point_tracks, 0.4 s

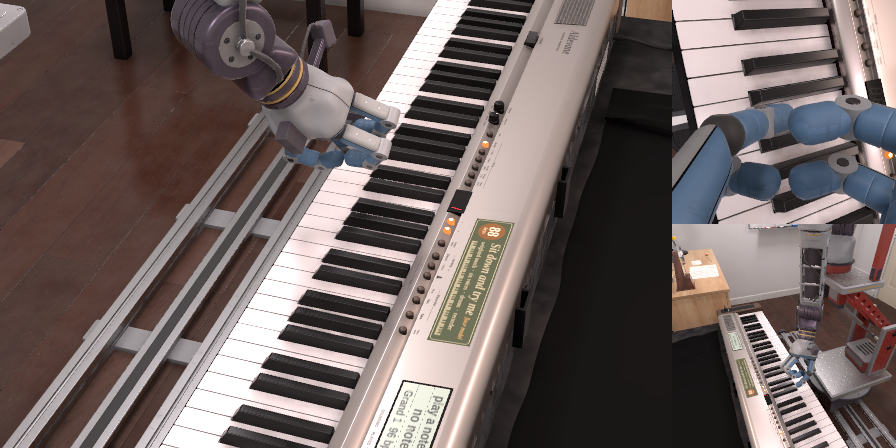R 30 -73 1215, 54 43 73, 80 1 -60, 0, tips 0 0 147, 18 11 108, -18 11 108, -18 -11 108. Camera 809, -3 -80 -59
0: (301.1, 99.4, 1.128)
1: (355.3, 156.3, 1.221)
2: (370.4, 155.8, 1.209)
3: (0.000, 0.000, 0.147)
4: (0.018, 0.011, 0.108)
5: (-0.018, 0.011, 0.108)
6: (-0.018, -0.011, 0.108)

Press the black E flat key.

0: (318.1, 115.1, 1.156)
1: (369.5, 169.5, 1.250)
2: (384.4, 169.2, 1.238)
4: (0.018, 0.012, 0.109)
5: (-0.018, 0.011, 0.109)
6: (-0.018, -0.011, 0.109)
